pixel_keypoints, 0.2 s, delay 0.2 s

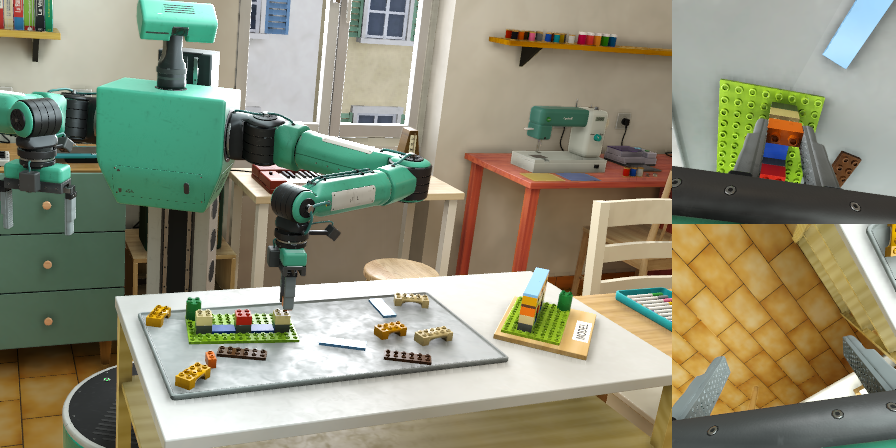R -573 2 1563, -9 95 29, 99 11 -6, 110. L -102 157 1676, -9 95 29, 23 30 -92, 31. Base. Camera 1514, 9 -95 -29

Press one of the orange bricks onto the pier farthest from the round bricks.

R203410500 L454534501450617509449612493 B500500500
